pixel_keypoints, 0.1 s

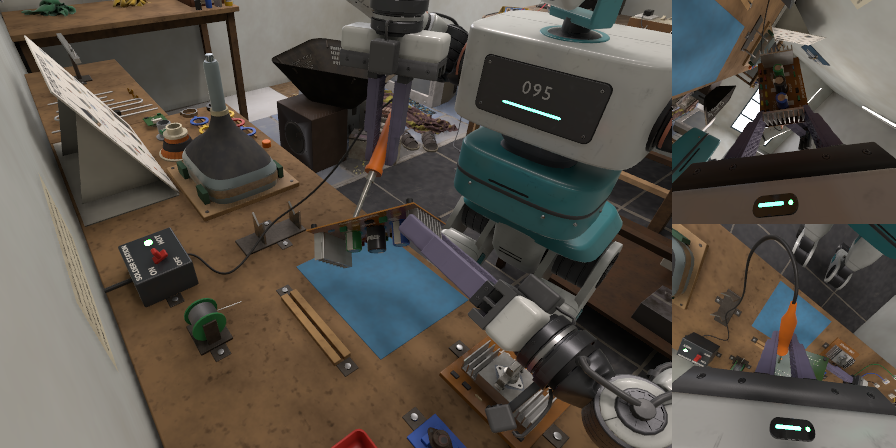R 67 -104 598, -4 82 57, 90 29 -34, 19. L 112 15 506, -54 -59 60, -58 -25 -78, 69. Base. Camera 517, 0 -78 -63

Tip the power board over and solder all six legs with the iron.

R557259507541383501553388512 L663619502575503508601525493 B500500500
